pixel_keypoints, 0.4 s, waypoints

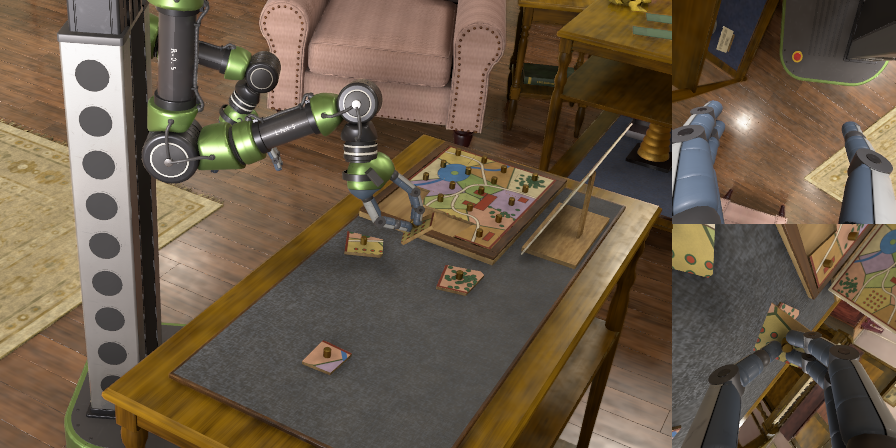R 132 -7 1786, 64 70 31, 73 -68 2, 3, tips 0 -11 146, 12 11 147, -12 9 146. L -206 -137 2288, 10 85 51, -99 7 9, 126, tips 0 75 145, 12 -74 147, -12 -74 147. Base. Camera 1826, 6 -85 -52

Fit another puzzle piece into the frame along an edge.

R543410517582477523590471517t500501500i500499499m500499500 L402340500379414500441407500 B500500500
